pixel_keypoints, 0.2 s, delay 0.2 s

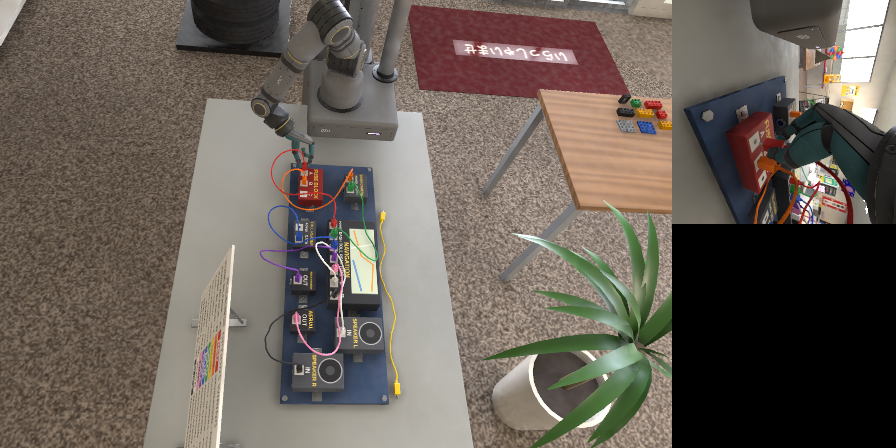R -96 -183 1387, 3 93 37, 98 -10 19, 3, tips 15 28 105, 14 50 105, 6 38 53. Base. Camera 1184, 11 -51 -85

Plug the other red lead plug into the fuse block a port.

R467353501466412503471411502t501511496i502488496 B500500500
